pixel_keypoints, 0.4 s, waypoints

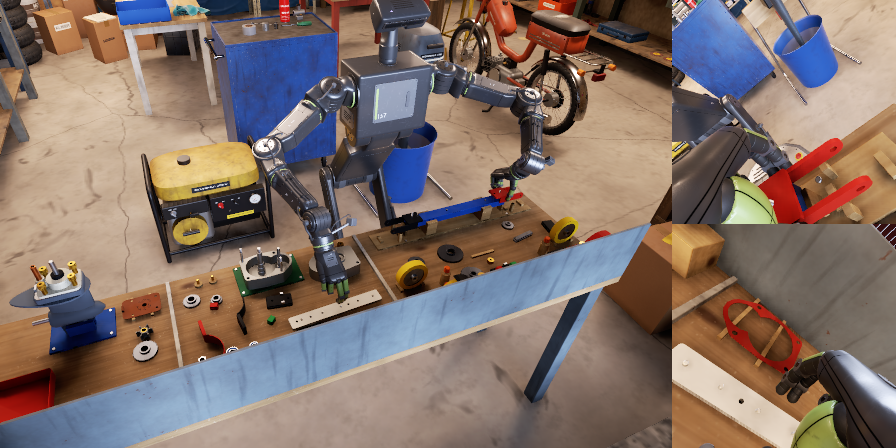R 1 195 1372, -1 77 64, 41 59 -70, 52, tips 15 13 124, 23 80 125, 6 80 125, -10 40 66, -22 39 60. L 615 -116 1731, 0 77 64, 36 60 -72, 45, tips 15 -14 125, 24 -75 126, 6 -75 125, -10 -43 56, -22 -41 51. Base. Camera 1089, 1 -77 -64

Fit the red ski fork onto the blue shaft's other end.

R500554500493583502505612498t500500500i500500500m500500500r500500500l501500499 L670414504667461507659450501t501472494i499514498m499514496r500500499l501501502 B500500500
